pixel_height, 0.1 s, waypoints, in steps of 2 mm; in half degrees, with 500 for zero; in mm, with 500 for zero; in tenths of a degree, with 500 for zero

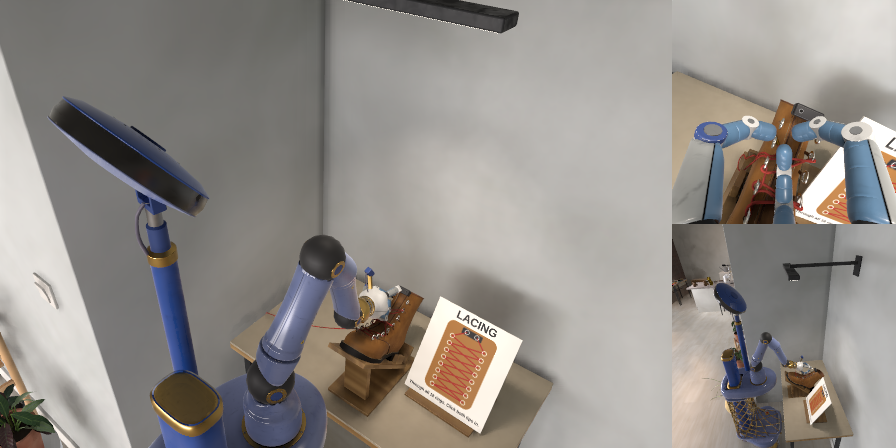R 182 1110 1215, 51 41 75, 78 13 -61, 20, tips 0 -18 133, 15 9 132, -15 9 133. Base. Camera 2174, 1 57 82, 100 -2 0

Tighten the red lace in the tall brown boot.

R388294532500499500501t500501499i500500500m499500500 B500500500
